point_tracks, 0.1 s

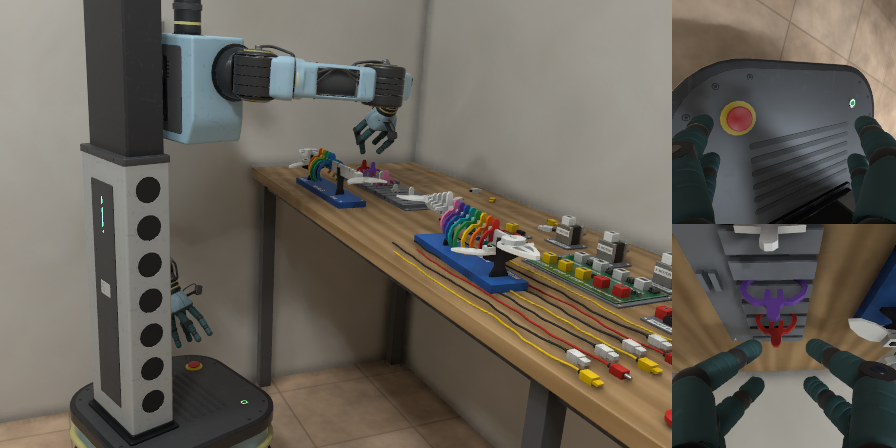R 96 -224 1883, -29 63 72, -91 5 -41, 35, tips 18 -25 131, 19 26 131, -19 25 131, -19 -26 131. L -398 316 1833, 43 90 2, 58 -26 -77, 112, tips 19 66 131, 19 -66 131, -19 -66 131, -19 66 131. Base. Camera 1173, 5 -96 -27
0: (382.9, 112.7, 1.796)
1: (377.0, 144.4, 1.894)
2: (359.9, 144.4, 1.871)
3: (0.018, -0.025, 0.131)
4: (0.019, 0.026, 0.131)
5: (-0.019, 0.025, 0.131)
6: (-0.019, -0.026, 0.131)
10: (173.0, 297.9, 1.831)
11: (202.1, 333.4, 1.783)
12: (182.4, 339.6, 1.884)
13: (0.019, 0.066, 0.131)
14: (0.019, -0.066, 0.131)
15: (-0.019, -0.066, 0.131)
16: (-0.019, 0.066, 0.131)
base: (0.000, 0.000, 0.000)

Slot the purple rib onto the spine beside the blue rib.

0: (384.9, 118.9, 1.804)
1: (379.5, 150.0, 1.902)
2: (362.4, 150.3, 1.880)
3: (0.018, -0.026, 0.131)
10: (173.0, 297.9, 1.830)
11: (202.1, 333.5, 1.782)
12: (182.4, 339.6, 1.884)
